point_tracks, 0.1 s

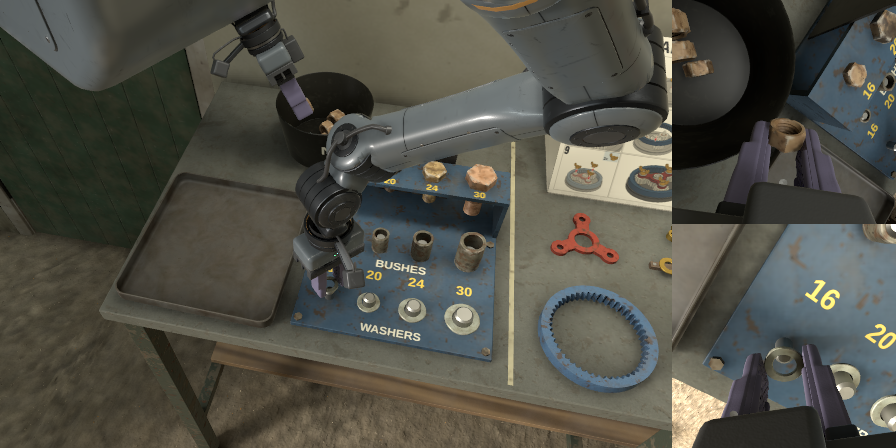R -11 91 886, 0 62 78, 83 -43 35, 29. L -61 -206 980, 43 72 55, 21 51 -83, 23. Base. Camera 804, 1 -62 -78
0: (327.9, 234.7, 0.792)
1: (315.4, 287.5, 0.877)
2: (341.0, 273.3, 0.894)
10: (266.7, 45.6, 0.914)
11: (302.3, 110.6, 0.962)
12: (298.4, 102.4, 0.998)
base: (0.000, 0.000, 0.000)

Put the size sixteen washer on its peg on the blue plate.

0: (328.2, 234.2, 0.792)
1: (323.1, 282.8, 0.882)
2: (333.8, 276.9, 0.889)
10: (282.6, 40.3, 0.918)
11: (305.0, 103.8, 0.992)
12: (300.7, 99.3, 1.007)
